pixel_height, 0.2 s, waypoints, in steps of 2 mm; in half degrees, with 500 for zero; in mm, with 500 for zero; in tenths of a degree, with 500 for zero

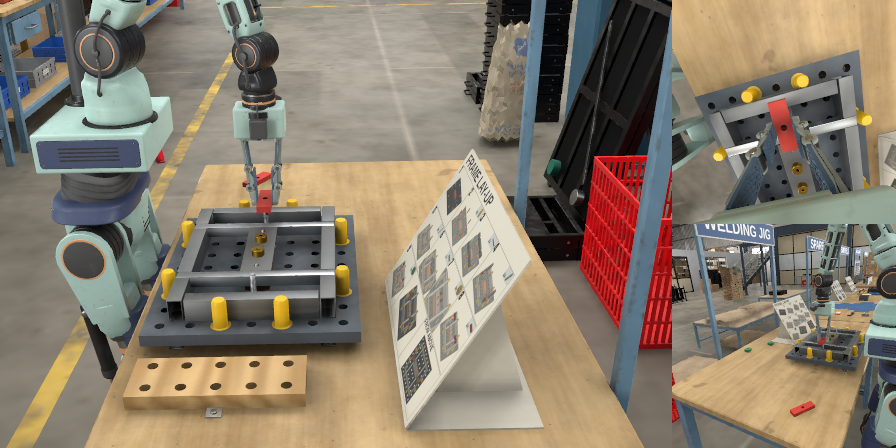R -152 572 1388, 0 100 0, 100 0 0, 28. Base. Camera 1523, -1 42 91, 100 2 0

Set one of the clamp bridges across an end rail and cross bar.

R264192475500500500488 B500500500
